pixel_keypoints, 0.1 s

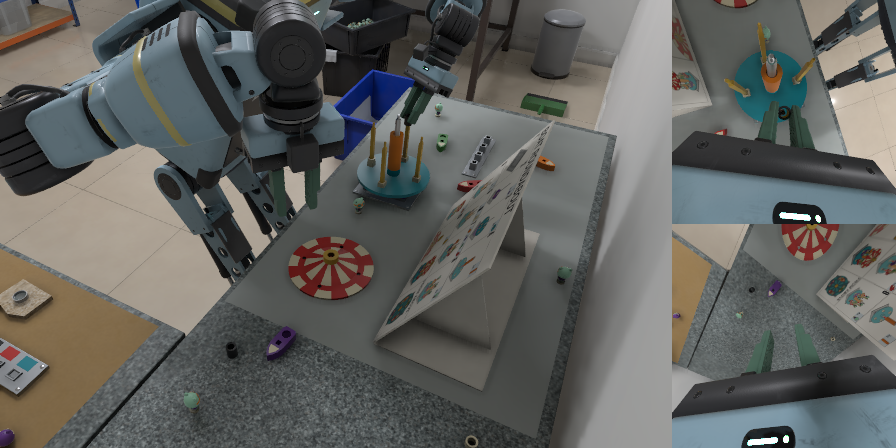R -51 -29 666, -2 75 67, 93 -24 29, 30. L 165 -242 1163, -42 83 38, -53 -56 64, 16. Base. Camera 1549, 0 -75 -66

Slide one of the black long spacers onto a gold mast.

R455342500 L596277515568348509573354518 B500500500
